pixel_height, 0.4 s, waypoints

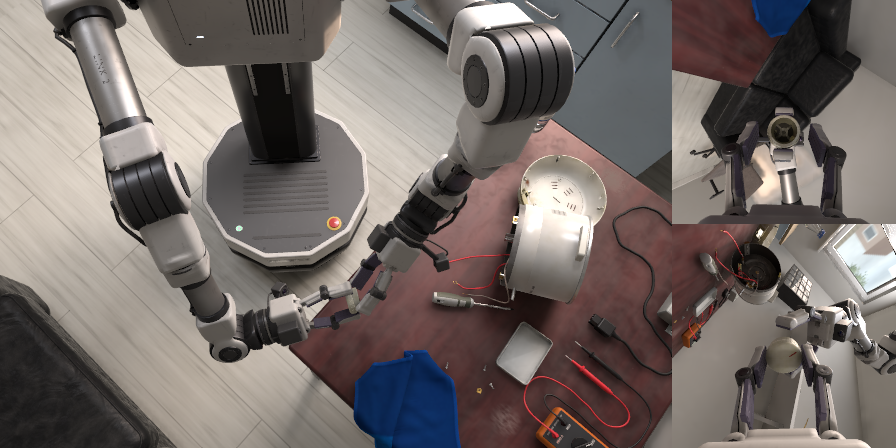R 27 936 177, 96 -11 27, -26 -73 63, 43. L 51 928 189, -52 58 -63, 13 -68 -73, 63. Camera 1139, 1 95 33, 100 -1 0

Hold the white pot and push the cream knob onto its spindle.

R346300202502500500490 L381274217500494491494
